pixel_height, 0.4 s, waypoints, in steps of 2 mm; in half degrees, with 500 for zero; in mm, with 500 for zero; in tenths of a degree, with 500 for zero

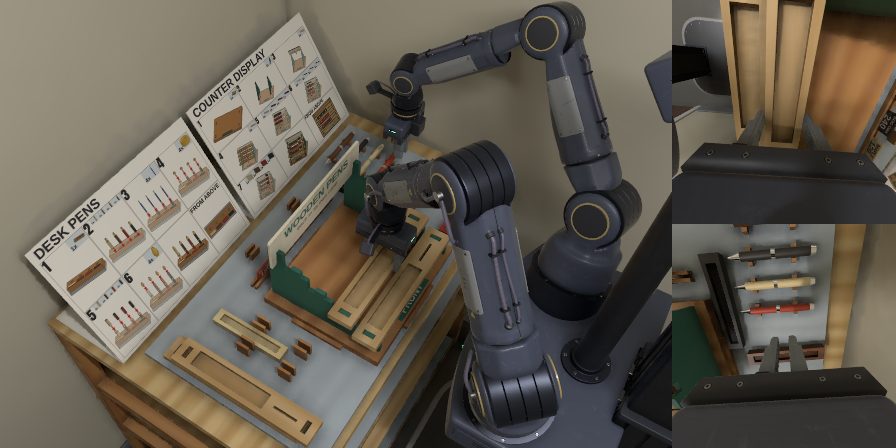R 158 1134 1097, 0 100 0, 53 0 85, 13. L 104 1128 785, 1 100 2, -84 0 54, 53. Base. Camera 2058, 0 79 61, 100 -1 0

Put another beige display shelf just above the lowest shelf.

R400149462 L383257465500500500511 B500500500
